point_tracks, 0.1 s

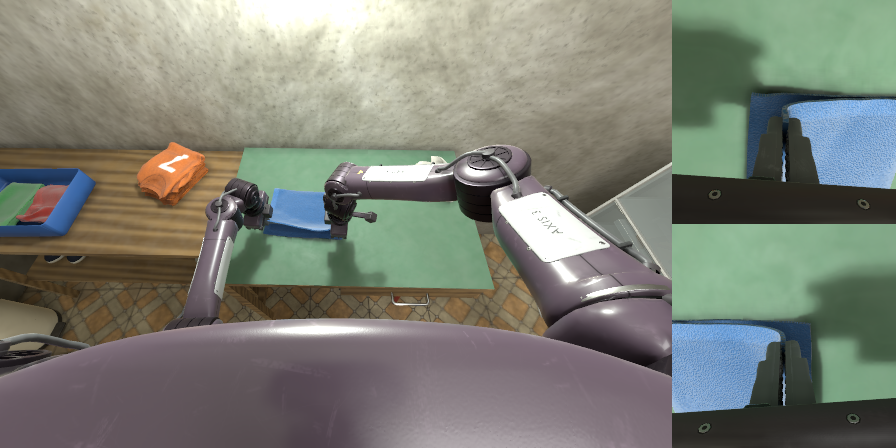R 13 14 823, 1 32 95, -8 95 -32, 2. L -235 -10 837, 2 33 94, 9 -94 32, 3. Base. Head 0 60. Camera 778, 0 -50 -87
0: (339.1, 214.5, 0.710)
1: (339.2, 224.1, 0.827)
2: (338.7, 230.6, 0.820)
10: (252.7, 206.0, 0.724)
11: (265.2, 216.9, 0.841)
12: (264.0, 223.2, 0.833)
base: (0.000, 0.000, 0.000)
head: (-0.001, 1.048)

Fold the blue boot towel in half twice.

0: (339.5, 215.6, 0.721)
1: (339.3, 226.8, 0.836)
2: (338.8, 232.5, 0.829)
10: (254.0, 207.1, 0.734)
11: (265.7, 219.6, 0.849)
12: (264.5, 225.1, 0.842)
head: (0.000, 1.047)
